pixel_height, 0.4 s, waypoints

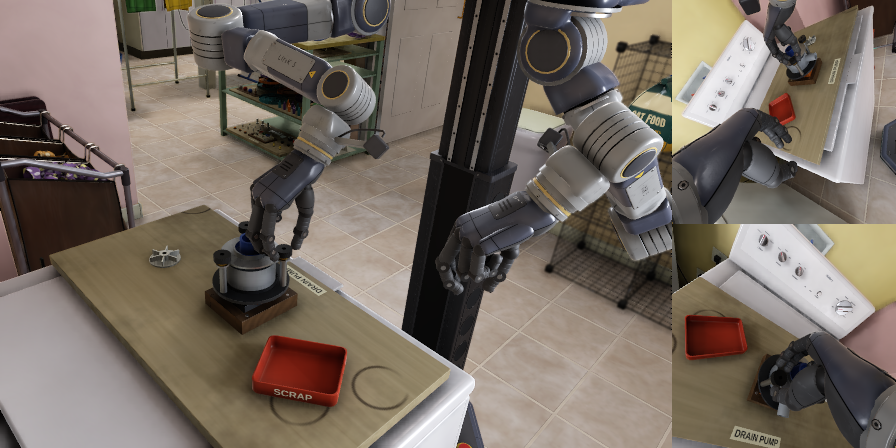R -47 422 668, 1 100 -1, -78 0 -62, 28, tips 15 25 125, 24 68 126, 6 68 125, -10 41 65, -22 39 59. L 208 395 566, 0 100 0, 100 0 0, 27, tips 15 -26 124, 24 -68 125, 6 -68 125, -10 -40 66, -21 -39 59. Base. Camera 567, 4 49 87, 100 -7 0

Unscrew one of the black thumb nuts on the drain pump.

R283245142501516501501t500500500i500500500m500500500r500499501l500500500 L472280172500500500501t500500500i500499500m501499500r500500500l500500500 B500500500
